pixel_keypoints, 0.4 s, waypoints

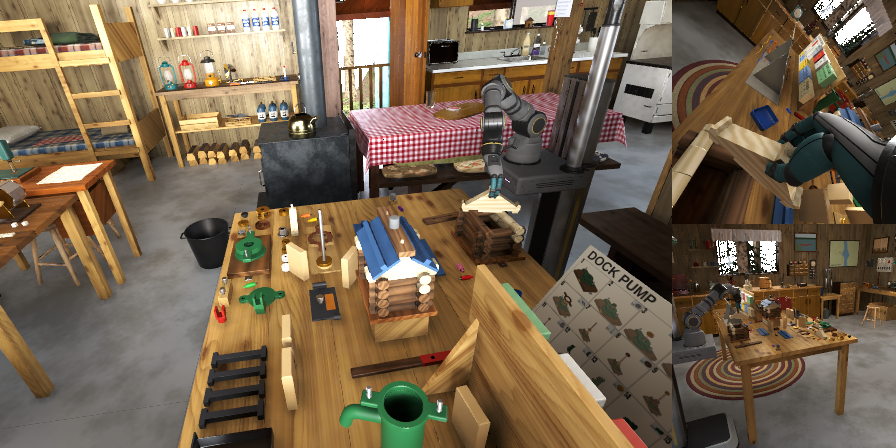R 487 -98 1153, 6 87 50, -22 50 -84, 22, tips 13 22 104, 18 56 105, 4 57 105. Base. Camera 1545, -6 -87 -49

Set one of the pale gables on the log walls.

R674409490665460486669466496t502519494i499487496m499494498 B500500500
